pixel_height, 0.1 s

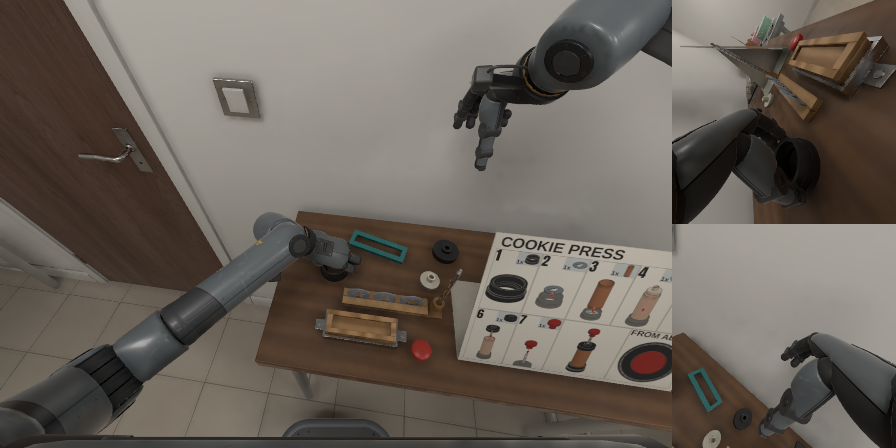R 225 312 413, 0 100 0, 2 0 100, 89, tips 17 -7 124, 28 98 125, 6 99 125, -13 40 67. L 3 670 386, 14 92 36, -97 6 23, 61, tips 16 -1 124, 27 -80 125, 6 -77 125, -14 -43 57. Base. Head 0 53. Camera 698, 0 80 61, 100 0 0

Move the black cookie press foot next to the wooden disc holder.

R453168343500503500480t500512500i499489500m500488500r500500500 L336262028500500499502t499502500i500500500m500499500r500500500 B500500500
